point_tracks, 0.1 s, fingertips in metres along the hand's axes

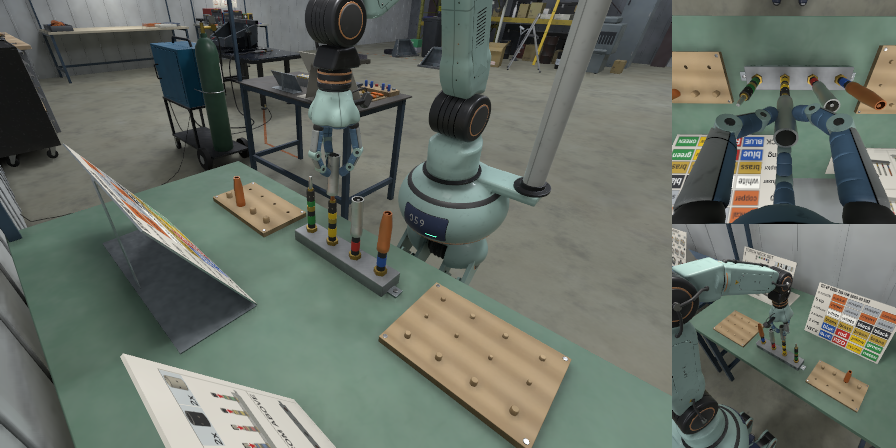R -6 -113 666, -2 83 56, 27 54 -80, 19, tips 0 -16 147, 17 10 147, -14 9 146. Base. Camera 496, 2 -83 -56
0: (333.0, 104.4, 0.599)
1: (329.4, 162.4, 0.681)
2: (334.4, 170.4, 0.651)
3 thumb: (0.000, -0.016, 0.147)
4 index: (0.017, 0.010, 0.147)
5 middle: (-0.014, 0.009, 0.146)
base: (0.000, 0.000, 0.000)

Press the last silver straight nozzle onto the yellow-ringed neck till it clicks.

0: (332.9, 107.2, 0.602)
1: (330.3, 166.2, 0.678)
2: (333.4, 171.1, 0.659)
3 thumb: (0.001, -0.003, 0.141)
4 index: (-0.001, -0.002, 0.136)
5 middle: (0.000, 0.003, 0.139)
